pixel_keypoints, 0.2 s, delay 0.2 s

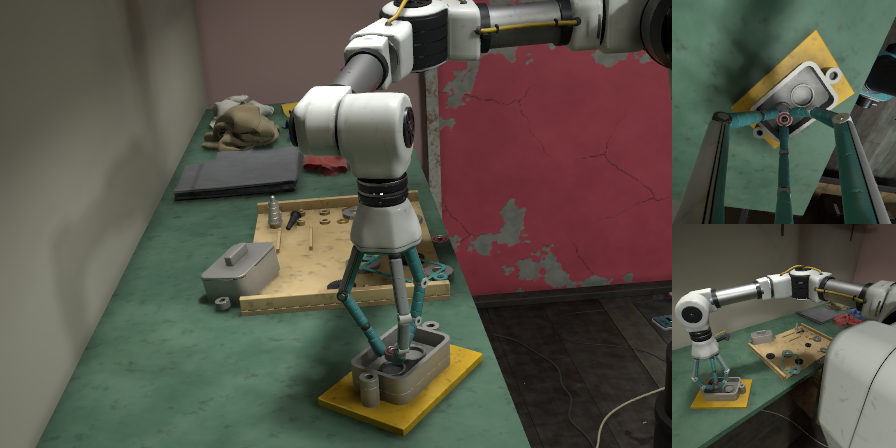R 73 159 1061, 8 93 36, 95 3 -30, 19, tips 0 -15 199, 14 8 199, -15 9 199. Base. Camera 608, -8 -93 -37

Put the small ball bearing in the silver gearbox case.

R544570504544694504562696507t500510497i486494494m515492494 B500500500
